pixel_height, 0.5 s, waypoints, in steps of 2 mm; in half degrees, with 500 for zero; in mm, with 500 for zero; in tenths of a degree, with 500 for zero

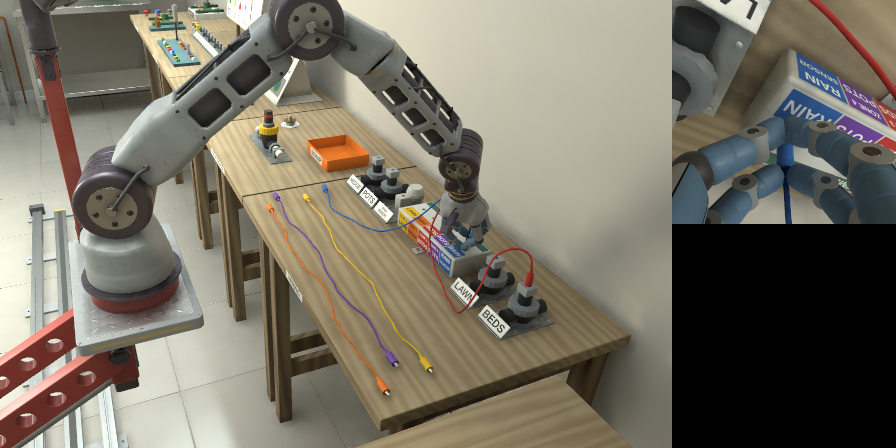R 296 668 1071, 22 92 32, -83 1 55, 0, tips 18 -4 145, 18 5 145, -18 9 146, -18 -8 146. Base. Camera 1602, 1 51 86, 100 -2 0

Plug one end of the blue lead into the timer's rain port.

R464244459500500500500t500532475i500455460m500453460r500547460 B500500500
